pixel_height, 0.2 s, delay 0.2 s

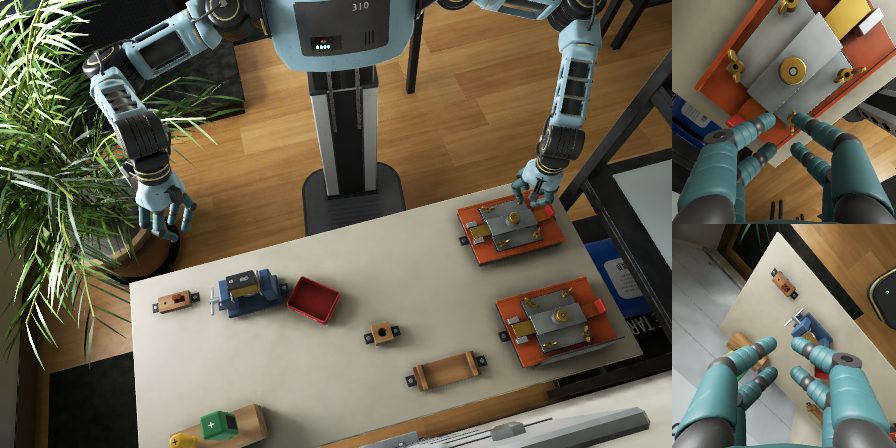R -385 808 395, -9 94 -32, 49 32 81, 14, tips 19 -15 131, 19 15 131, -19 15 131, -19 -15 131. L 417 1044 573, 0 100 0, -86 0 51, 17, tips 19 17 131, 19 -17 131, -19 -15 131, -19 15 131. Base. Camera 1138, -6 90 44, 100 7 0

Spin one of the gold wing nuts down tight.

R171227330500500500501t500500500i500501500m500500500r500500500 L530196087500495500498t500499500i500501500m500499500r500501500 B500500500
